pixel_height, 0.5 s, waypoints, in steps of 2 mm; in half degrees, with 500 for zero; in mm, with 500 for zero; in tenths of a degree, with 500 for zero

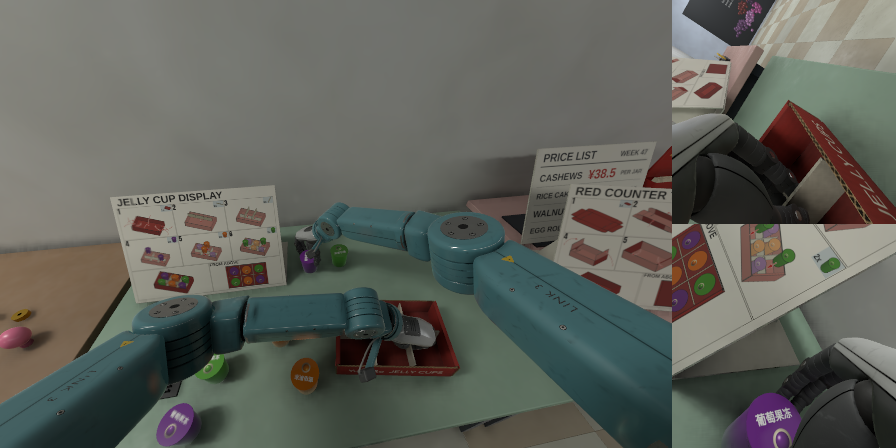R -84 527 475, 0 100 0, -71 0 71, 50, tips 15 13 125, 21 80 126, 4 78 125. L 170 543 223, 11 97 21, -99 11 0, 3, tips 15 -36 124, 21 -54 126, 4 -54 126. Base. Camera 1384, 0 64 77, 100 0 0

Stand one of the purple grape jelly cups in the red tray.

R308253434500500500484t501509499i500493498m500497499 L412332449500501500552t500528500i500471500m500474500 B500499500
